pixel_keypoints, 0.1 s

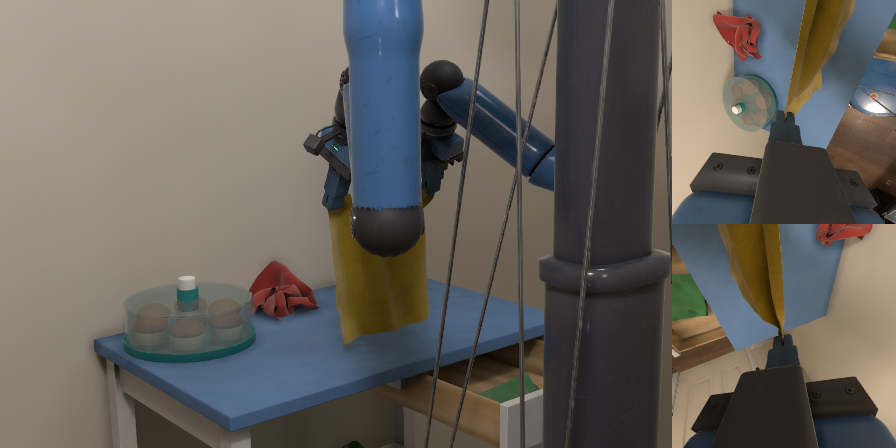R 174 -71 1816, -2 75 66, -65 -51 56, 2. L -5 -40 1681, -23 81 54, 56 56 -61, 2. Base. Camera 1401, -3 -98 -20

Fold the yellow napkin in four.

R608366502607451500596439502 L521378501510475500501462502
